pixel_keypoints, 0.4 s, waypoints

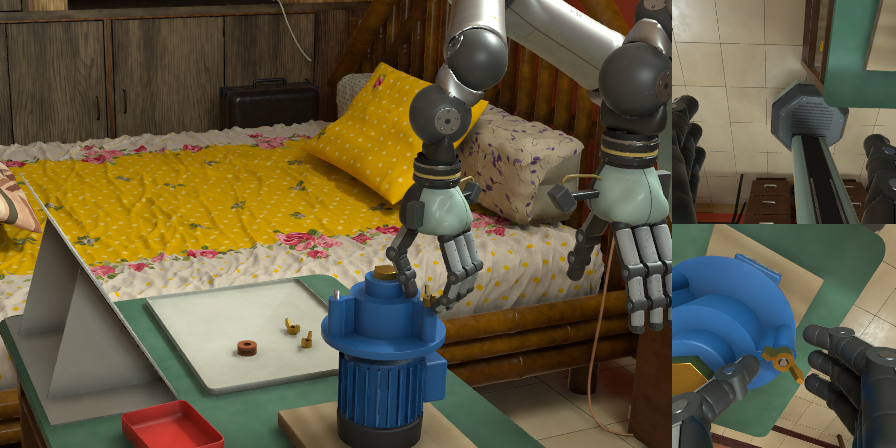R 121 87 1446, -3 95 32, 81 20 -54, 38, tips 0 -29 145, 23 24 146, 0 27 147, -23 24 146. L 305 73 1229, -2 95 31, -37 -30 88, 126, tips 0 76 145, 23 -74 147, 0 -74 147, -23 -74 147. Base. Camera 781, 2 -95 -31

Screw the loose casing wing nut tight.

R597467500566588504619610496t500486500i500512500m500508500r500512500 L786441500 B500500500
